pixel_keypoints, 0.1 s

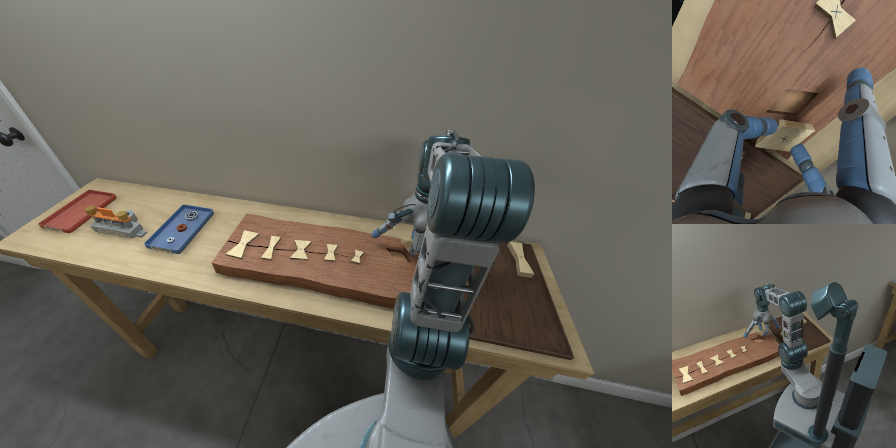R 215 52 778, 0 73 69, 28 -66 70, 33, tips 0 -25 156, 108 0 151, 0 26 157, -101 0 155. Base. Camera 647, 0 -74 -67

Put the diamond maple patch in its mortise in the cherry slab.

R574481497566538503567523491t500517491i500500500m500471485r502500501 B500500500
